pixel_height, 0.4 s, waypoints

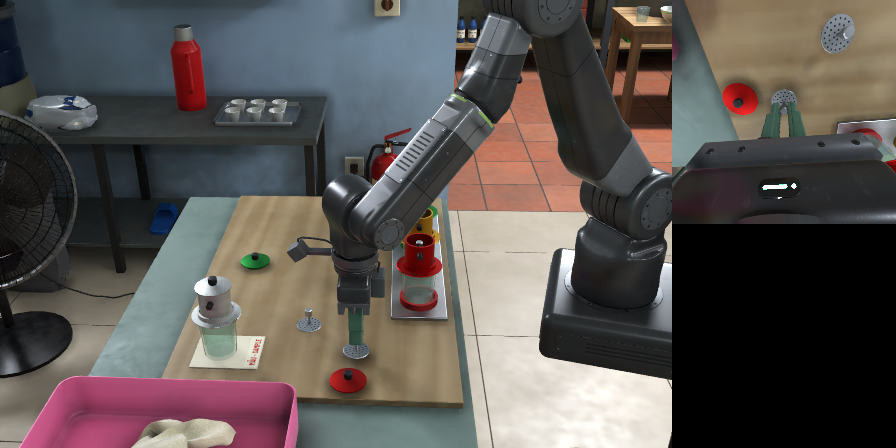R 15 693 938, 0 100 0, 8 0 100, 11. Base. Camera 748, -1 47 88, 100 2 0

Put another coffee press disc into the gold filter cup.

R363266159500500500489 B500500500
